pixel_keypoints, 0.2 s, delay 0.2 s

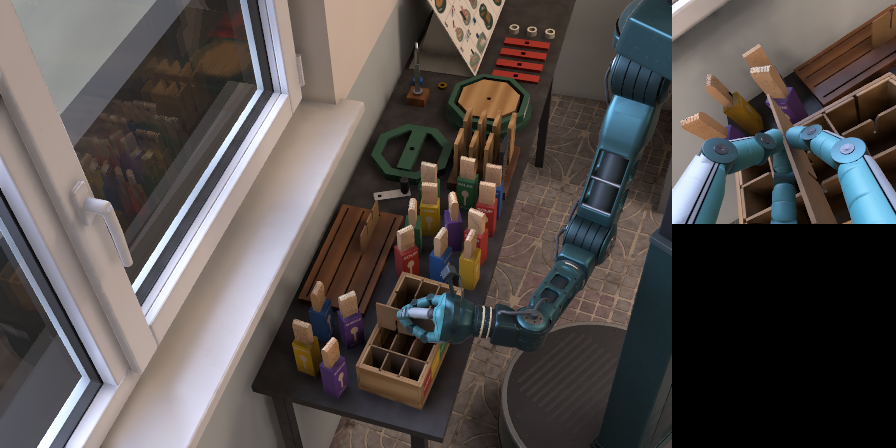R 137 179 1688, -73 2 68, 66 26 70, 0, tips 0 -7 152, 9 5 153, -6 4 152. Base. Camera 1527, -9 -68 -73

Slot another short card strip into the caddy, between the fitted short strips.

R620645504568639504572641502t500510494i484490490m513495493 B500500500
